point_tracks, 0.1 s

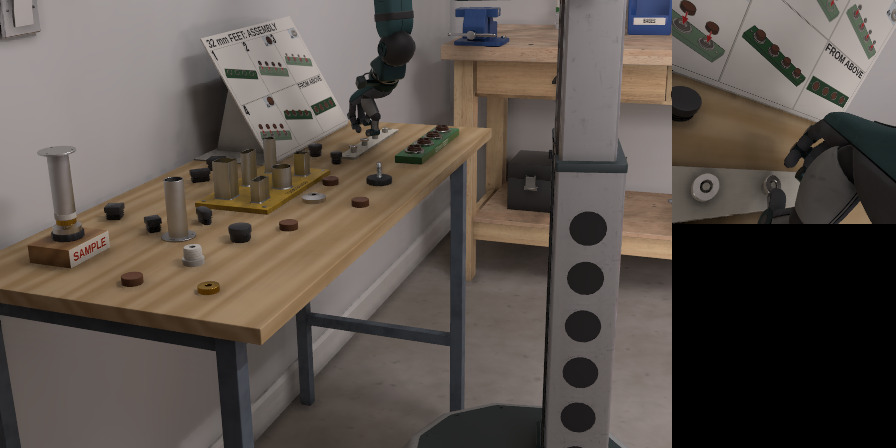R 64 -198 2088, 4 95 32, -49 -26 83, 16, tips 17 25 107, 17 69 107, 6 44 74. Base. Camera 504, -4 -95 -32
0: (362.1, 81.8, 2.050)
1: (367.7, 136.5, 2.073)
2: (359.3, 133.5, 2.104)
3: (0.017, 0.025, 0.107)
4: (0.017, 0.069, 0.107)
5: (0.006, 0.044, 0.074)
base: (0.000, 0.000, 0.000)

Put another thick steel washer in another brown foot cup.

0: (362.5, 87.4, 2.052)
1: (368.1, 141.9, 2.076)
2: (359.7, 138.8, 2.106)
